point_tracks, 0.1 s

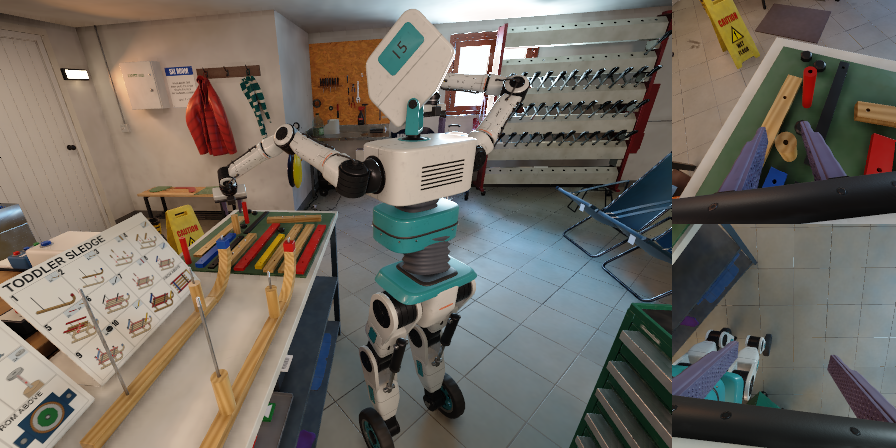R 402 -347 1337, 4 92 40, 89 -22 41, 128. L -467 -61 1392, -19 47 86, 94 -18 30, 48. Base. Camera 602, -4 -92 -40
0: (429.0, 114.7, 1.289)
1: (413.6, 145.7, 1.307)
2: (439.4, 141.8, 1.368)
10: (229.5, 195.3, 1.288)
11: (240.0, 208.5, 1.402)
12: (224.7, 210.9, 1.382)
base: (0.000, 0.000, 0.000)

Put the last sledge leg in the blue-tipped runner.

10: (230.3, 200.0, 1.296)
11: (240.7, 212.7, 1.410)
12: (225.4, 215.2, 1.389)
